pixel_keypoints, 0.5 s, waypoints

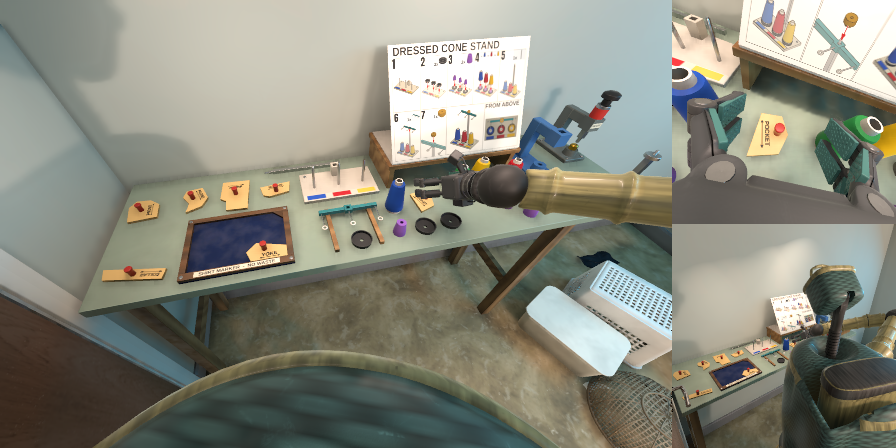R 276 -111 748, -21 -16 96, 96 -20 18, 98. Camera 1359, 0 -67 -74

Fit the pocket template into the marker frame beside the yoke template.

R616450559582449558599444543
